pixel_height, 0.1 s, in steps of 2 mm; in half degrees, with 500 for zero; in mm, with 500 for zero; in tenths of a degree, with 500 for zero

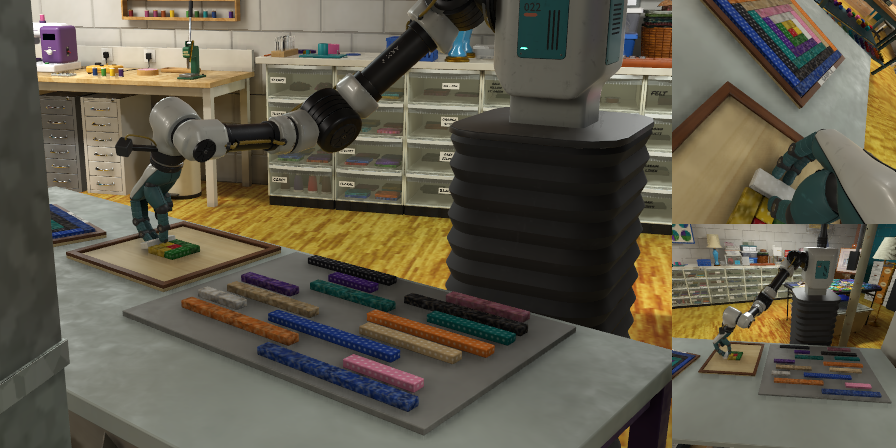R -328 447 1506, 18 97 -15, -72 23 65, 18, tips 14 30 125, 24 62 125, 6 63 125, -10 43 57, -22 42 52. Base. Camera 1316, 0 27 96, 100 0 0

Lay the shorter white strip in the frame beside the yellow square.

R156235434500500500486t501505499i500498500m500498500r500500500l500500500 B500500500
